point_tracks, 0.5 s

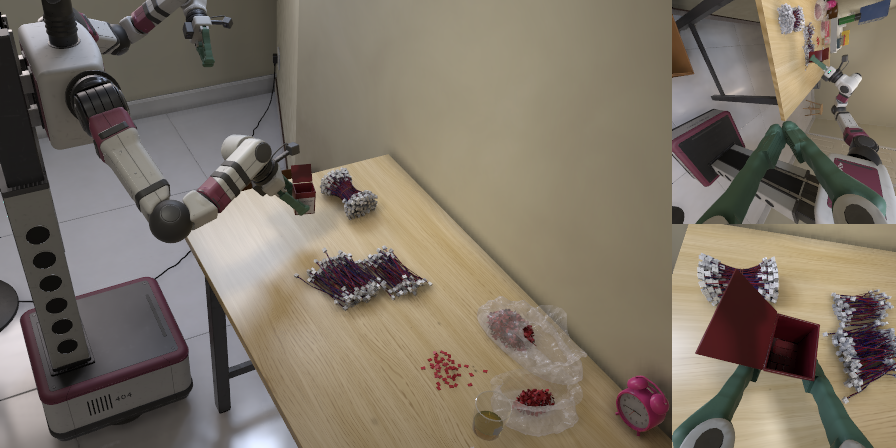R -87 -53 1722, 59 51 62, 23 63 -74, 38. L -354 -451 2013, 28 91 -32, 36 -40 -84, 0. Camera 1153, 6 -77 -63
0: (265.5, 172.3, 1.647)
1: (295.9, 193.2, 1.743)
2: (300.8, 208.1, 1.700)
10: (197.8, 24.6, 2.051)
11: (207.9, 58.0, 2.004)
12: (206.4, 62.3, 2.021)

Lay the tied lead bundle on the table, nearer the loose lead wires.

0: (269.4, 190.4, 1.600)
1: (305.8, 224.2, 1.660)
2: (296.8, 238.4, 1.619)
10: (197.8, 24.6, 2.051)
11: (208.0, 58.0, 2.004)
12: (206.5, 62.3, 2.021)
